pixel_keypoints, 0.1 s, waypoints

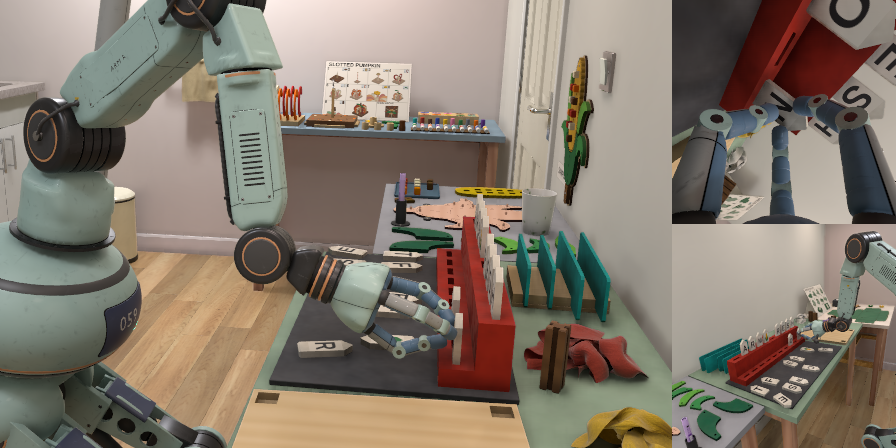R 139 137 976, 92 39 -3, 37 -89 -26, 21, tips 0 -15 144, 20 7 147, -19 6 147. Base. Camera 1204, 2 -96 -27

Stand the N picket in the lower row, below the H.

R516599501592681504610624498t500487502i505507500m495508500 B501500500
